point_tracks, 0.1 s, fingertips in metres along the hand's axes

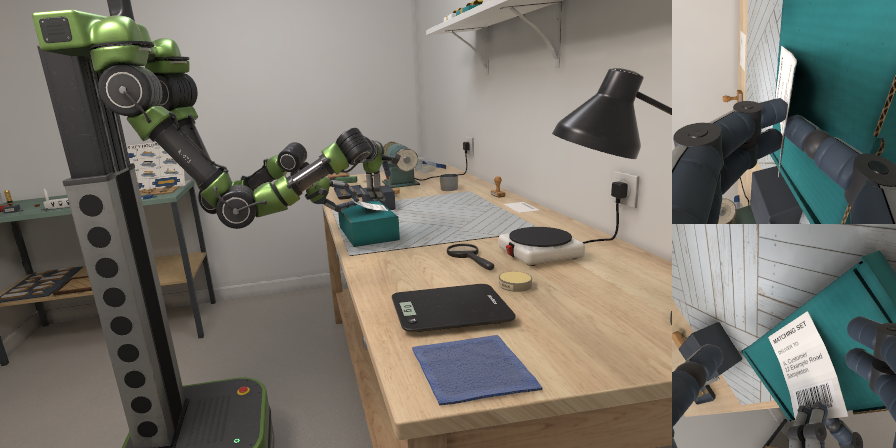R 144 -120 1415, 34 62 71, -31 78 -54, 84, tips 0 -51 146, 12 50 147, -12 50 147. L 53 -77 1481, 93 27 25, -32 93 19, 0, tips 0 9 146, 12 -6 147, -12 -7 147. Base. Camera 1323, -10 -96 -28
0: (371.3, 155.1, 1.330)
1: (386.6, 171.4, 1.443)
2: (377.8, 196.4, 1.387)
3 thumb: (0.000, -0.051, 0.146)
4 index: (0.012, 0.050, 0.147)
5 middle: (-0.012, 0.050, 0.147)
10: (316.2, 188.0, 1.451)
11: (350.5, 201.9, 1.482)
12: (352.6, 196.0, 1.479)
13 thumb: (0.000, 0.009, 0.146)
14 index: (0.012, -0.006, 0.147)
15 middle: (-0.012, -0.007, 0.147)
base: (0.000, 0.000, 0.000)

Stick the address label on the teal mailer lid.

0: (374.1, 156.0, 1.350)
1: (388.3, 171.9, 1.464)
2: (380.5, 196.7, 1.407)
10: (315.5, 190.7, 1.453)
11: (349.5, 205.1, 1.485)
12: (351.7, 199.1, 1.481)
13 thumb: (0.000, 0.005, 0.144)
14 index: (0.012, -0.002, 0.146)
15 middle: (-0.012, -0.005, 0.146)
